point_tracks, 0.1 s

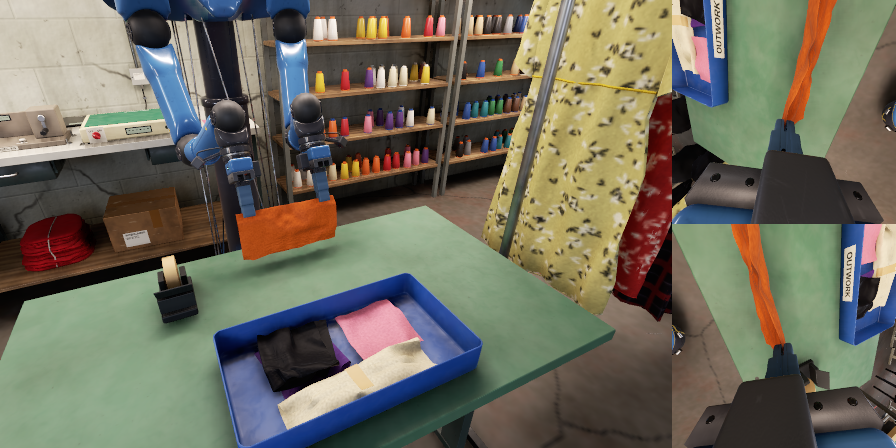R -207 -29 877, 18 98 11, 38 3 -92, 2. L -33 -70 947, 19 98 11, -38 -3 92, 2. Base. Camera 548, -1 -87 -49
0: (236.7, 160.5, 0.864)
1: (246.7, 210.9, 0.887)
2: (248.2, 211.0, 0.867)
10: (313.0, 148.8, 0.934)
11: (320.6, 195.9, 0.958)
12: (323.6, 195.5, 0.937)
base: (0.000, 0.000, 0.000)

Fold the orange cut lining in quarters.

0: (237.7, 162.2, 0.857)
1: (247.7, 212.9, 0.882)
2: (249.3, 213.1, 0.861)
10: (314.6, 150.5, 0.927)
11: (322.0, 197.7, 0.952)
12: (325.2, 197.6, 0.931)
